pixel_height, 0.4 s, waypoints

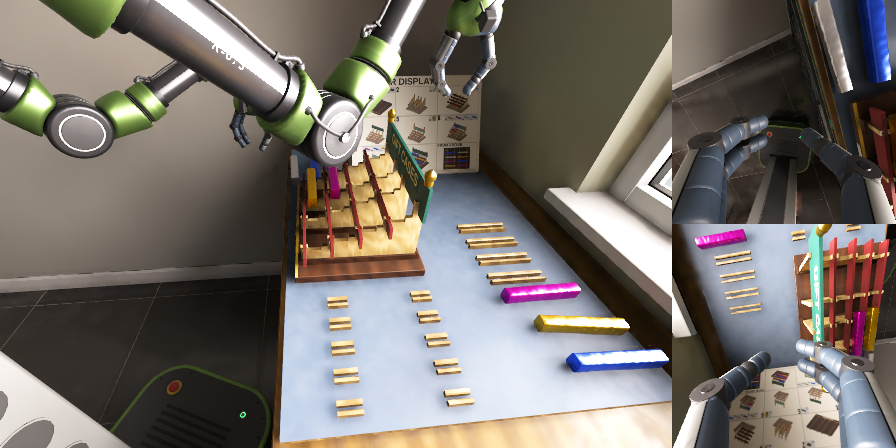R 234 171 627, 0 100 0, -100 0 -4, 28, tips 0 -23 146, 12 22 147, -12 22 146. L -227 370 799, -11 99 6, 93 13 -35, 36, tips 0 27 146, 12 -26 147, -12 -26 147. Base. Camera 523, 0 64 77, 100 -1 0

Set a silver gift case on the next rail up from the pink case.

R455086352500500500499i500500500m500499500 L289122179497442485501t500500500i500500500m500500500 B500500500
